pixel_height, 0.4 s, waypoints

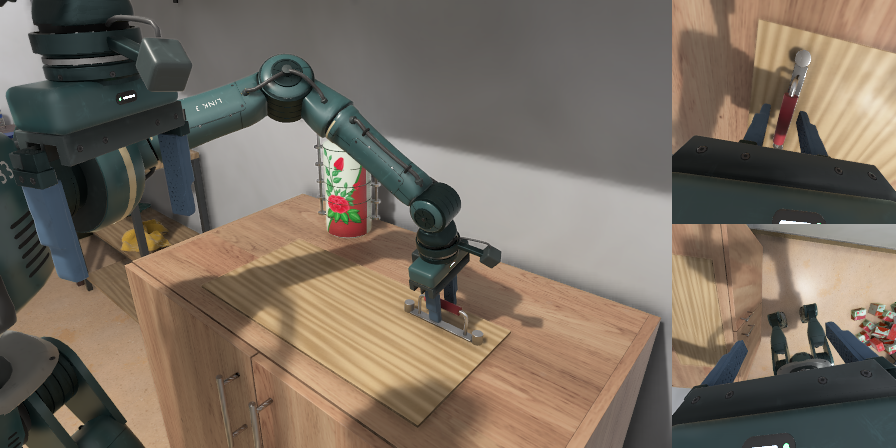R -171 170 361, 0 100 0, -41 0 -91, 110. L 170 508 720, 14 98 15, -68 21 -71, 38. Base. Camera 553, -1 43 90, 100 3 0

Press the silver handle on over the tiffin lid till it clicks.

R132228383 L442307041500502500500 B500500500
